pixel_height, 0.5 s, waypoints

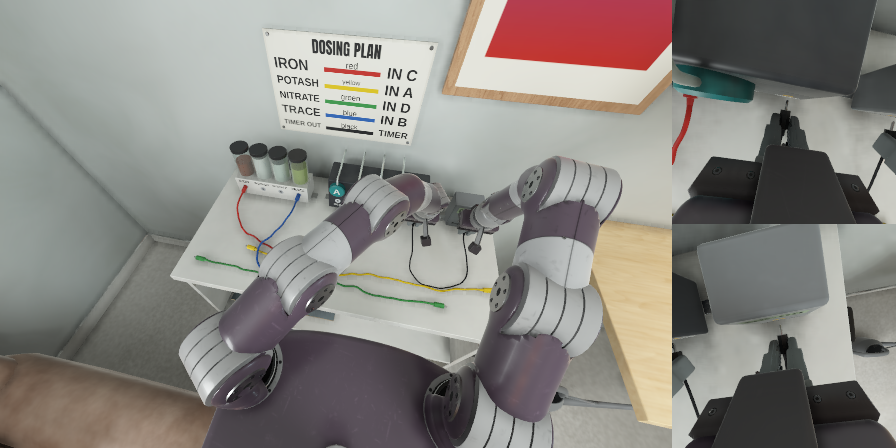R 403 708 488, 8 93 36, 98 0 -21, 13. L 248 708 521, 7 92 38, 98 1 -20, 14. Base. Camera 757, 0 81 59, 100 0 0

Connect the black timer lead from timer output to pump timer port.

R464226049500500500487 L413218049500500500486 B500500500
